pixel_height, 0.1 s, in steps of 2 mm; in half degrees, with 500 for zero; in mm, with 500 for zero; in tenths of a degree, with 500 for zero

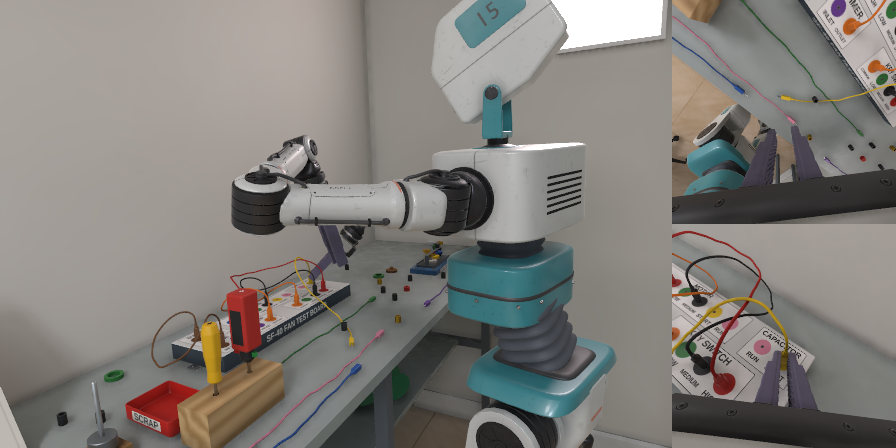R -98 408 1436, -71 71 2, 3 0 100, 11. L -8 255 1024, 27 96 11, -37 0 93, 24. Base. Camera 1324, -1 17 99, 100 6 0

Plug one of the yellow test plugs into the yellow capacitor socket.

R312274459500500500489 L338258534 B500500500
